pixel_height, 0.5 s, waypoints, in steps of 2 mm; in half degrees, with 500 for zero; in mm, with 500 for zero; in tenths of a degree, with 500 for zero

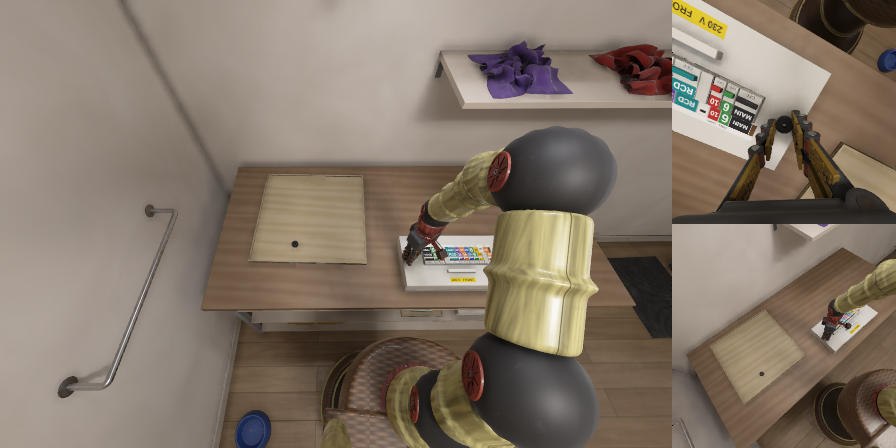R 275 854 411, 0 100 1, -87 0 -49, 25. Base. Camera 1759, 0 84 54, 100 0 0

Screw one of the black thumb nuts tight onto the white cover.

R411256453500639500490 B500500500
